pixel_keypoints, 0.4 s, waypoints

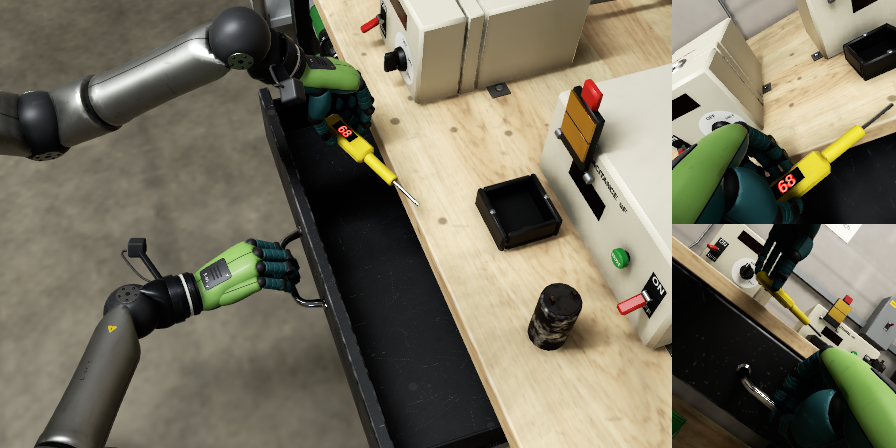R -79 66 1077, 67 15 73, 62 -65 -44, 6, tips 15 37 124, 20 60 125, 4 57 126, -12 57 122, -28 54 109. L 12 -130 1041, 15 65 74, -88 42 -20, 25, tips 15 -26 125, 21 -68 125, 4 -65 125, -13 -62 122, -28 -63 109. Camera 1727, -4 -56 -83

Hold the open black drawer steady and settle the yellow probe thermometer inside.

R381553500441573499449561502t501515495i500492497m500493497r500497499l500500500 L487265505488373506509365500t501483495i499510497m500504499r500502500l500500500
